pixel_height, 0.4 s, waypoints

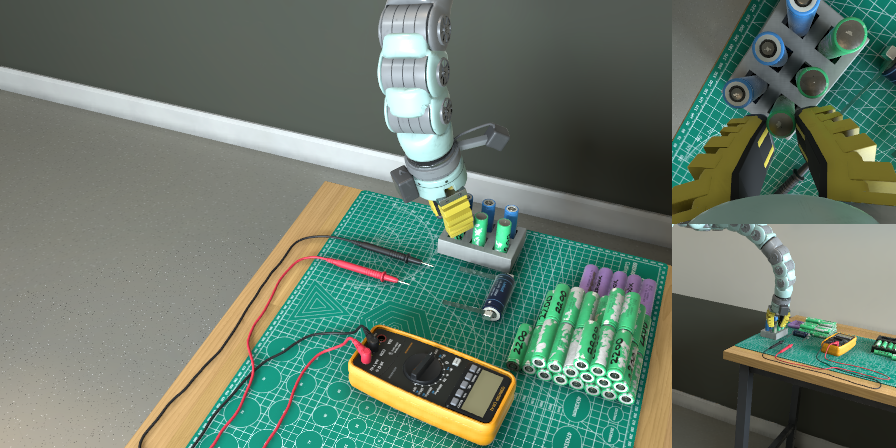R 130 680 822, 28 96 10, 32 1 -95, 16. Camera 748, -2 64 77, 100 4 0

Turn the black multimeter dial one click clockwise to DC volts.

R450212070500500500515
